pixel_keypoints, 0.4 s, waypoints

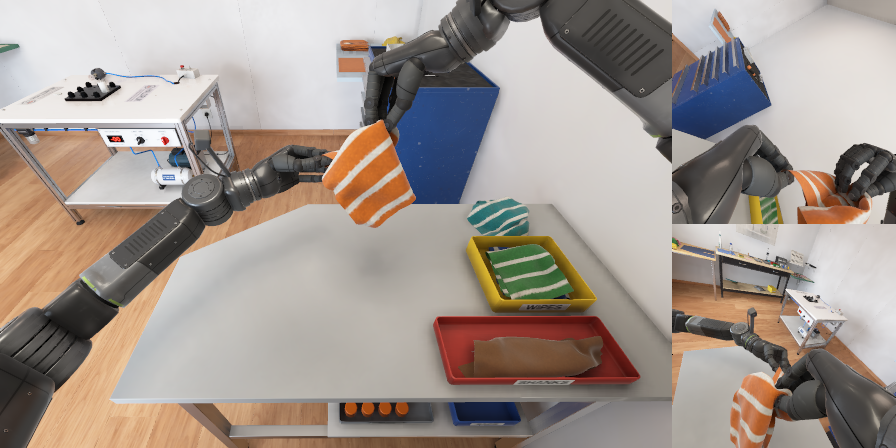R 62 -138 437, -25 83 49, -75 -49 45, 0, tips 16 38 126, 23 52 126, 3 50 127, -12 47 122, -27 49 109. L -15 -119 533, 96 -1 -28, -21 61 -76, 0, tips 14 -39 125, 18 -49 125, 5 -48 126, -13 -47 122, -27 -48 109. Base. Head 0 40. Camera 574, 0 -73 -68

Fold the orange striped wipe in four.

R566243525546381517532373521t502526489i497487495m502491495r500500500l500500500 L418362461475386474480377480t503476490i502513495m500507495r500500500l500500500 B500500500
